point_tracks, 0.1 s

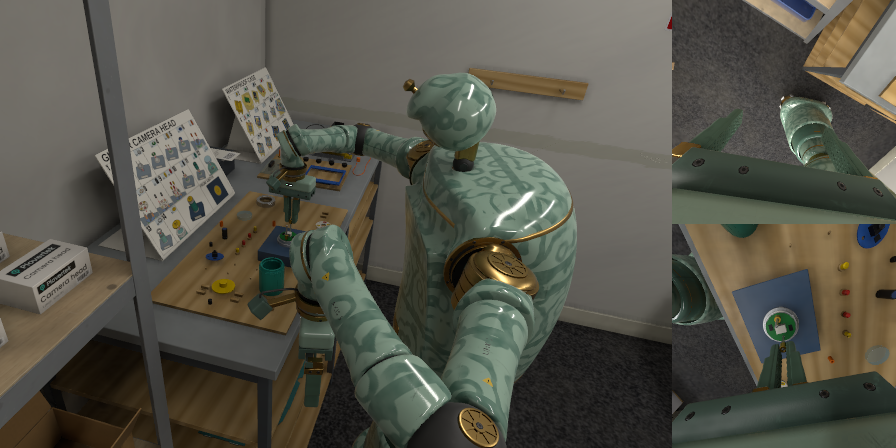R -119 -17 1260, -8 86 50, -96 -20 20, 9. L -36 224 741, -8 86 50, -1 -50 86, 110. Base. Camera 1586, 8 -86 -50
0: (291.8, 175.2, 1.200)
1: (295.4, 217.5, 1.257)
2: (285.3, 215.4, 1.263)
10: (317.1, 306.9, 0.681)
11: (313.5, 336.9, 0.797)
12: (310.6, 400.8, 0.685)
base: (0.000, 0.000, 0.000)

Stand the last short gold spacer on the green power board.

0: (291.5, 182.4, 1.210)
1: (294.8, 223.9, 1.268)
2: (285.6, 221.9, 1.273)
10: (317.1, 306.8, 0.681)
11: (313.4, 336.8, 0.797)
12: (310.5, 400.7, 0.685)
